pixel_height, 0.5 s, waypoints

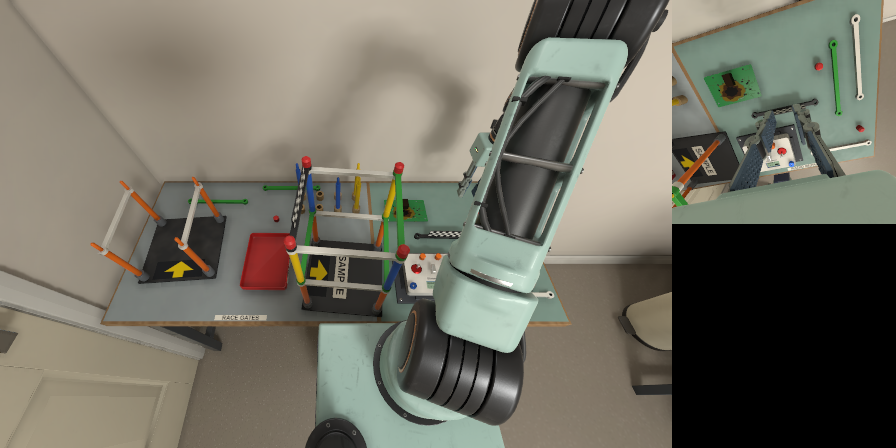R 391 615 512, -1 100 0, 100 1 1, 32. Base. Head 0 57. Camera 808, 0 84 54, 100 0 0

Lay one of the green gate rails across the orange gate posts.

R499216062500502500500 B500500500 E500500
